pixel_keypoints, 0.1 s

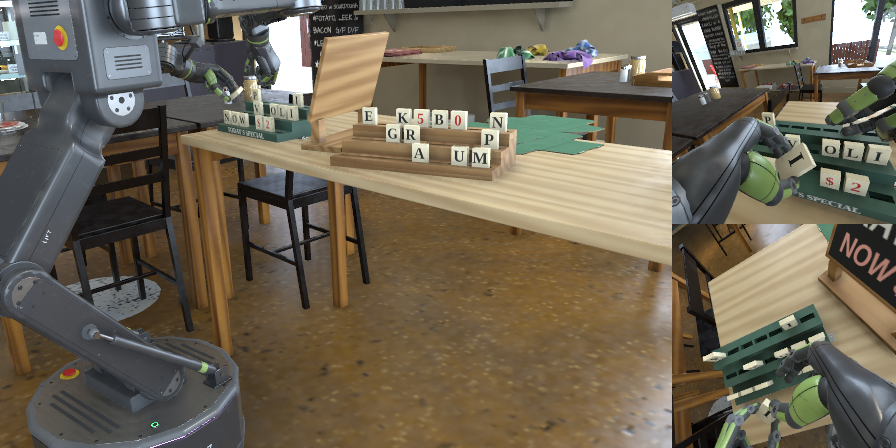R -233 -429 1833, -56 38 74, 79 51 34, 31, tips 15 24 124, 24 70 125, 6 70 125, -10 40 66, -22 39 60. L -311 -382 1878, 64 70 32, -22 57 -79, 31, tips 15 -23 124, 24 -69 125, 7 -69 125, -10 -42 56, -22 -41 51. Base. Camera 1127, -4 -95 -32

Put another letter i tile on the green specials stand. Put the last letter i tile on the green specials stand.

R436245500407267501423287502t500500500i500500500m500501500r500500500l501500500 L364260501394306504398297497t502482495i499510497m499509497r500500500l500500500 B500500500
